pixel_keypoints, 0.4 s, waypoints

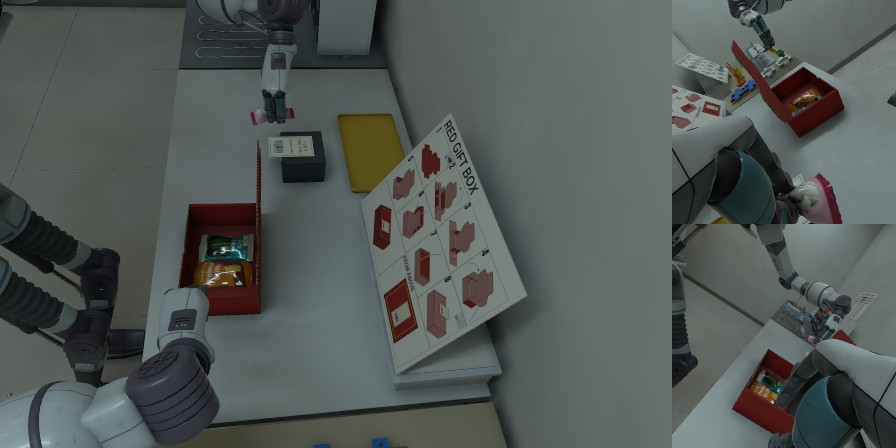R -236 178 812, -11 40 91, -6 -91 40, 32, tips 21 32 153, 30 84 154, 6 84 154. L -153 -269 1233, -8 62 78, -9 -78 62, 0, tips 21 -39 154, 30 -60 154, 6 -60 154. Base. Camera 953, 8 -63 -77

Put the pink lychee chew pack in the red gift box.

R342635500354685500356637500t500500500i500499500 L399294465402354466402359469t501488497i499506498m500502499 B500500500
